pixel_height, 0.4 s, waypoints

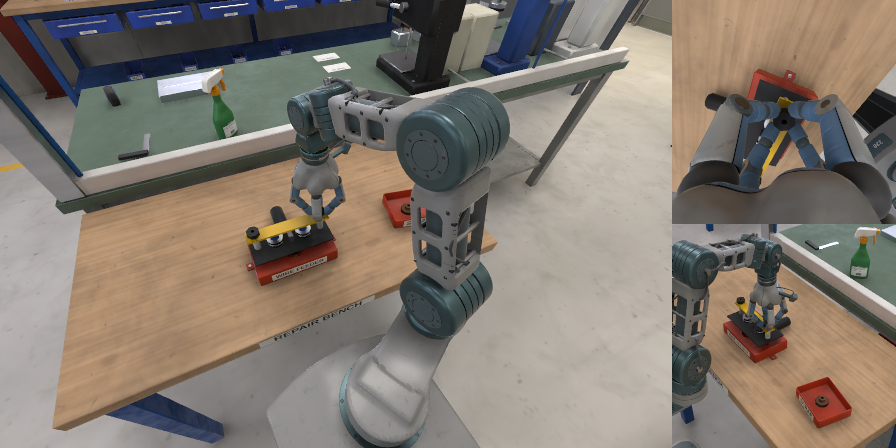R -44 548 512, 0 100 0, 2 0 -100, 22, tips 0 -20 156, 21 0 157, 0 21 157, -20 0 157. Base. Camera 687, 0 76 65, 100 0 0

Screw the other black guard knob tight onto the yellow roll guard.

R317208140500579500485t500528481i458500467m500457467r542500467 B500500500
